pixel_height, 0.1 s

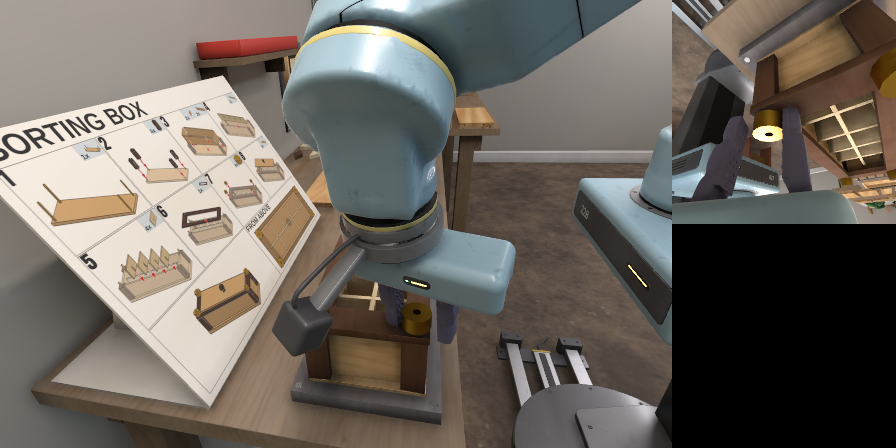R 41 213 244, 12 98 18, -85 0 52, 32. Base. Camera 297, -3 46 89, 100 7 0

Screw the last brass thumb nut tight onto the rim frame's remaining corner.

R405321083496442500500 B500500500
